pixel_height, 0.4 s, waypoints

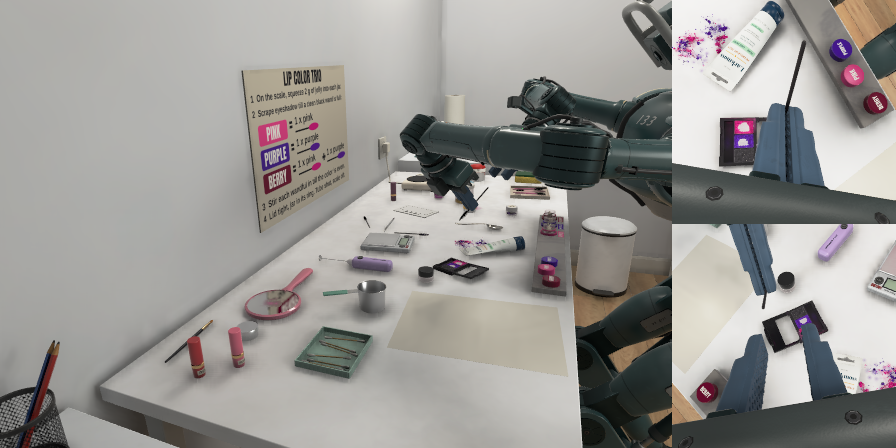R 356 243 1014, -68 66 -33, -43 1 90, 28. L 273 294 956, 57 77 28, 45 -1 -90, 2. Base. Camera 458, -2 32 95, 100 5 0

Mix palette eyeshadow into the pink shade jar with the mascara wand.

R500171218500500501500 L471198169502500497499 B499500500
